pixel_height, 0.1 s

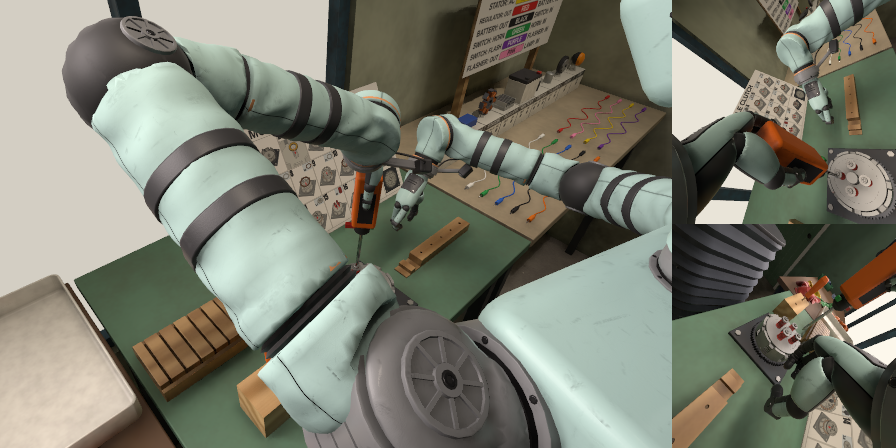R 180 593 699, 0 100 0, -65 0 -76, 15, tips 14 20 91, 14 59 92, 5 36 62. L 77 432 584, 1 100 1, -5 1 -100, 36, tips 13 -14 104, 21 -63 106, 6 -63 105. Base. Camera 709, 4 65 76, 100 -6 0

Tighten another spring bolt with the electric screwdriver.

R403224116500500500501t500500499i500500500m500500500 L366191279500512499484t503475494i499512498m500512496 B500500500
